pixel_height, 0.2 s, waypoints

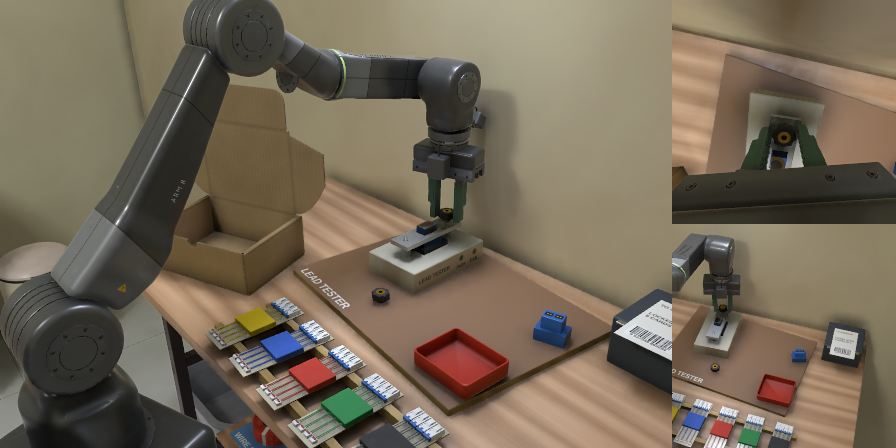R 168 474 1014, -1 100 0, 81 0 -59, 33. Camera 573, -2 43 90, 100 5 0

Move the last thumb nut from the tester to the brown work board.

R446211099500525500487
